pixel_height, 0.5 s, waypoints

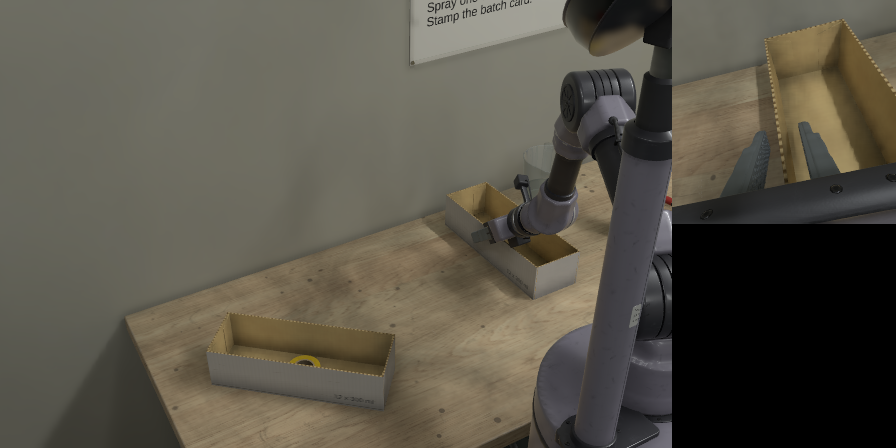R 288 1029 1483, -35 65 68, 89 0 46, 34. Camera 1092, -2 55 83, 100 4 0

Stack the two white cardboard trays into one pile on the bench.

R484233063500500500470
